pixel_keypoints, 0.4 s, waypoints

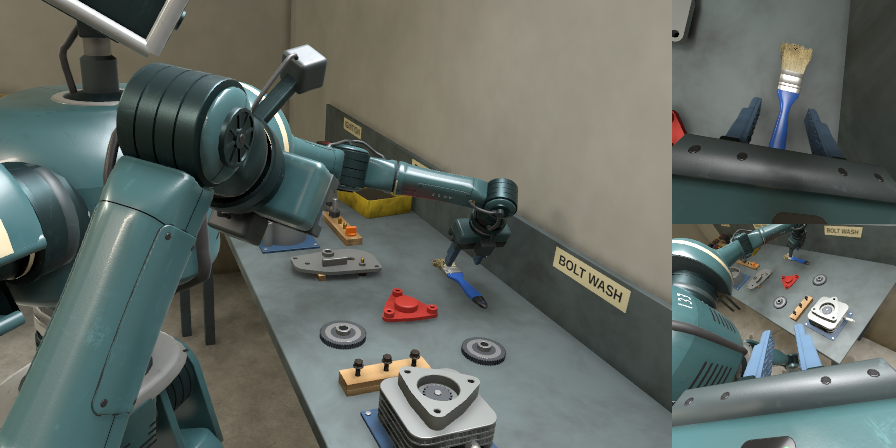R -39 -12 545, 22 22 95, 91 31 -29, 28. L 276 76 1308, -17 60 78, 97 -4 25, 56. Base. Camera 606, 5 -93 -37

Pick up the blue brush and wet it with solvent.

R407420499 L636508543633552540601556540 B500500500
